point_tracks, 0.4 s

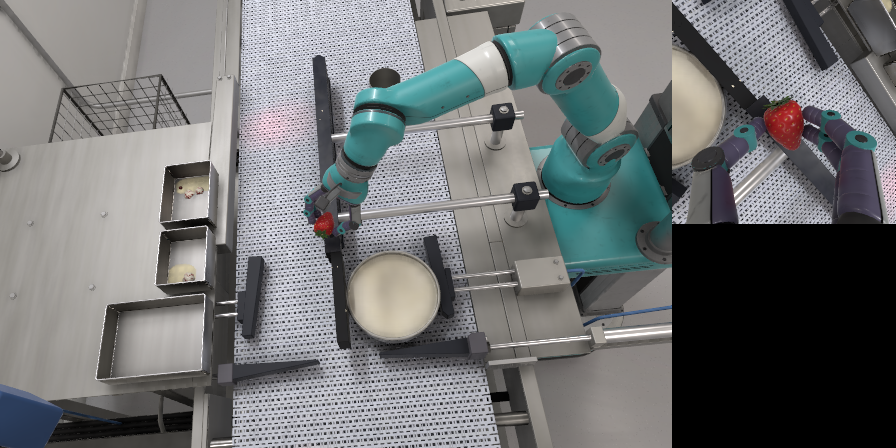R -16 -3 864, -33 64 69, -82 -56 11, 30, tips 0 -22 122, 10 22 123, -10 22 123. Camera 903, -11 -46 -88
0: (350.9, 171.6, 0.781)
1: (337.9, 229.6, 0.861)
2: (313.9, 213.4, 0.867)
3: (0.000, -0.022, 0.122)
4: (0.010, 0.022, 0.123)
5: (-0.010, 0.022, 0.123)

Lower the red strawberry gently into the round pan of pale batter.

0: (395.2, 208.7, 0.747)
1: (380.1, 263.0, 0.831)
2: (356.1, 248.6, 0.836)
3: (0.000, -0.021, 0.122)
4: (0.010, 0.021, 0.123)
5: (-0.010, 0.020, 0.123)
